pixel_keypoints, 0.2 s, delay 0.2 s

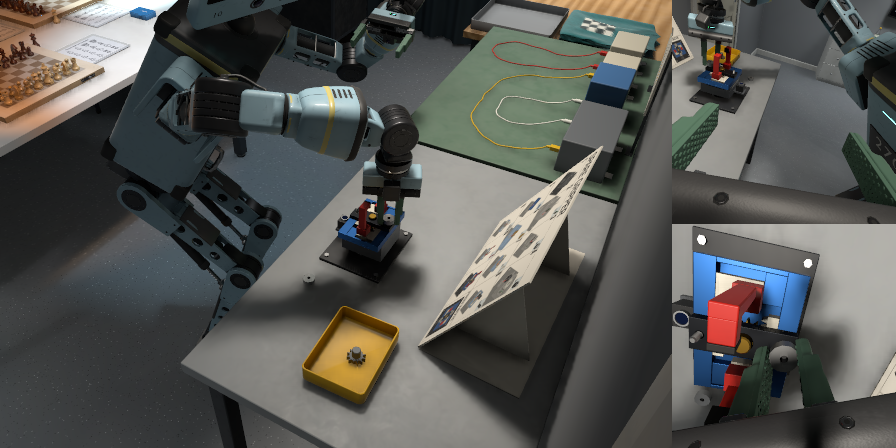R 108 -13 1176, 0 75 66, 100 6 -7, 22. L 100 -439 1428, -44 73 -52, -90 -32 30, 110. Base. Camera 870, 0 -75 -66

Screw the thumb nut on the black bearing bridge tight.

R556416500547482507558495492 L557195500 B500500500
